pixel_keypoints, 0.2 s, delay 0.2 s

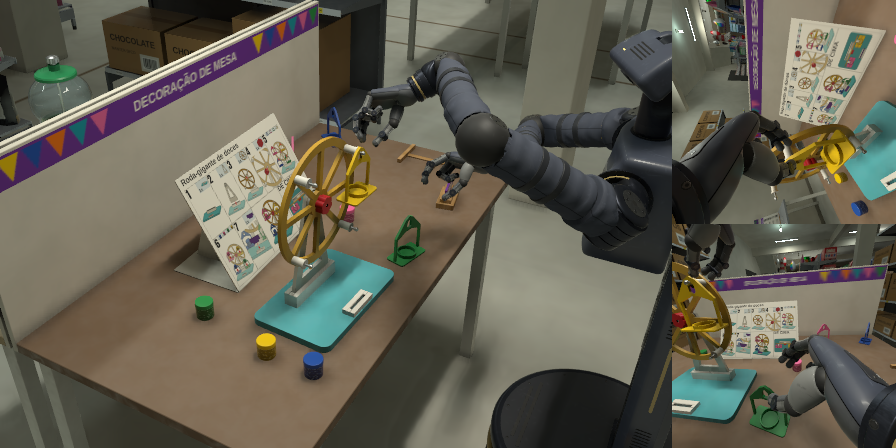R 244 -90 1733, -67 74 4, -68 -64 34, 50, tips 15 14 124, 24 79 126, 6 79 125, -10 40 66, -21 39 60. L 74 -188 1557, -43 90 -9, 82 36 -44, 20, tips 15 -29 124, 23 -64 125, 6 -65 125, -10 -40 66, -21 -39 60. Base. Camera 1049, 0 -84 -54

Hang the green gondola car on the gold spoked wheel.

R636409522622480515599461529t499500500i500501500m500500500r500500500l500500499 L556299500539374501526366499t500500500i500499500m500500500r500500500l500500499 B500500500
